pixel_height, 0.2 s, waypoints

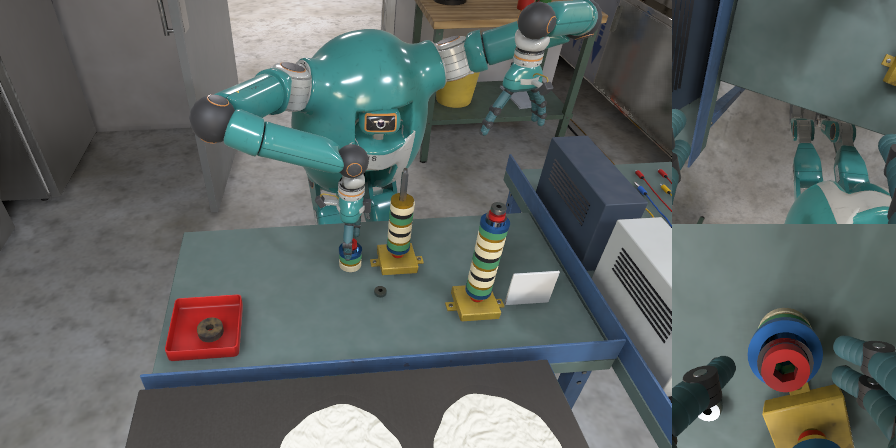R 29 837 938, -1 100 0, 14 0 99, 67, tips 0 -43 146, 12 42 147, -12 42 147. L 409 590 1076, 0 100 -1, -93 0 -36, 126, tips 0 75 145, 12 -74 146, -12 -74 146. Base. Camera 913, 0 64 77, 100 1 0

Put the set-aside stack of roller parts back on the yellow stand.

R349251044500500500493t500505500i500496500m500496500 L511123323t500500500i500500500m500500500
